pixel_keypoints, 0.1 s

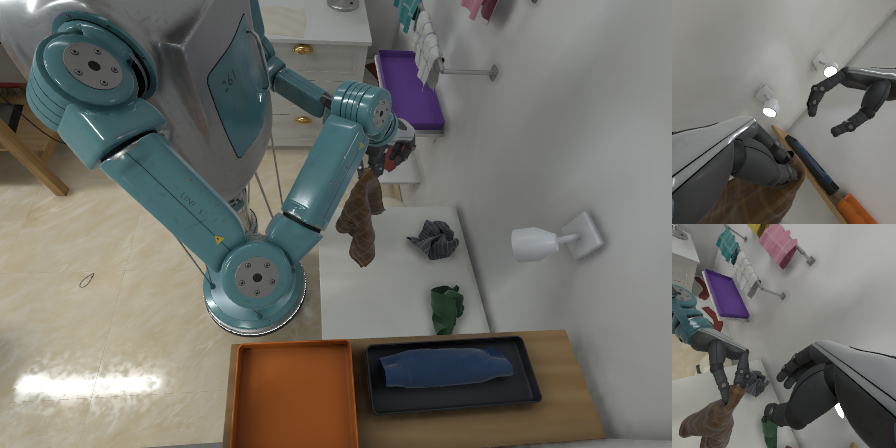R 101 -129 717, -7 50 86, 83 -44 33, 34, tips 15 22 124, 21 72 126, 4 71 125. L 68 -113 812, -18 87 -47, -98 -16 9, 0, tips 14 -40 125, 20 -51 126, 5 -50 125. Base. Camera 1079, 8 -51 -86

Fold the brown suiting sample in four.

R561338500536414499559397502t500499500i500501500m500500500 Lt503479492i500515494m500505497 B500500500
